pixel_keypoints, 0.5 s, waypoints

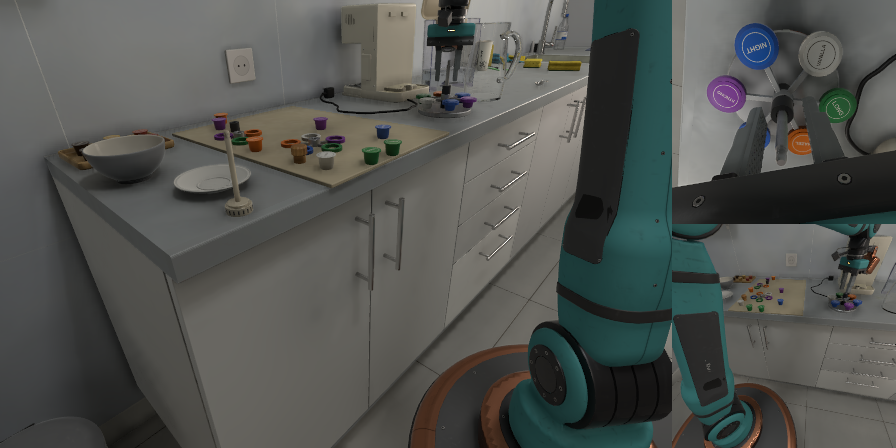R 287 -385 993, 3 88 47, -98 -7 21, 33. Camera 1085, -3 -88 -47

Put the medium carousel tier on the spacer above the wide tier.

R558204358568292366545292368
